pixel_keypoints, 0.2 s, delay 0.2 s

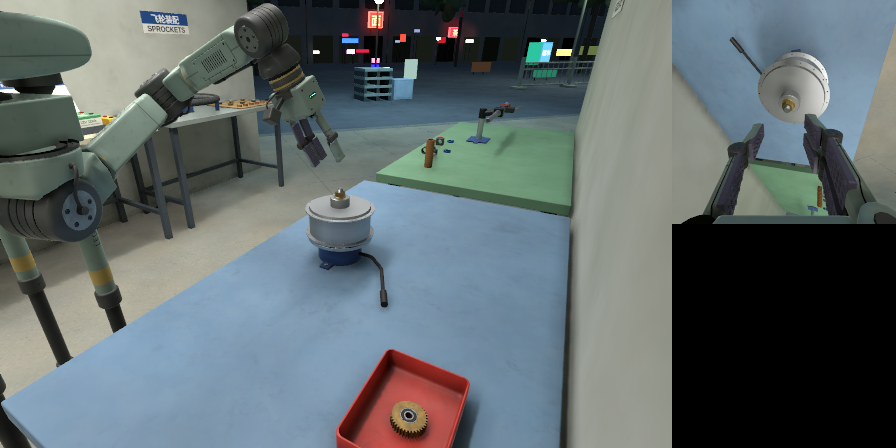R -20 -143 747, 43 74 51, -71 -6 70, 50. Base. Camera 1234, 0 -90 -43

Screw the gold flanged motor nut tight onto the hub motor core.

R432317480489373474469385484
